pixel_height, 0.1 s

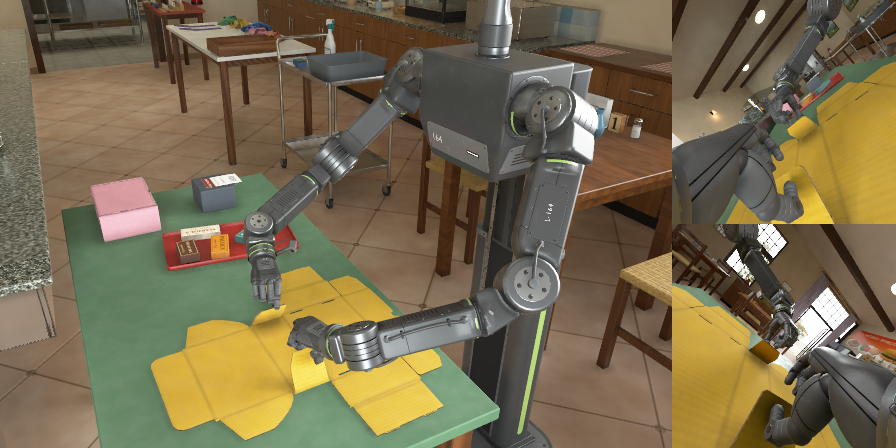R -134 735 1014, 10 89 -45, 21 -46 -86, 17, tips 14 18 91, 14 59 92, 5 37 62, -8 34 55, -18 33 50. L -65 737 889, -32 89 33, 61 46 -64, 17, tips 14 -18 91, 14 -59 91, 5 -37 62, -8 -34 56, -18 -33 50. Base. Camera 796, 0 46 89, 100 0 0

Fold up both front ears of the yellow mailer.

R269295077509500502499t500500500i500500500m500500500r500500500l501500500 L311350076494500494499t501499500i500501500m500500500r500500500l500500499 B500500500
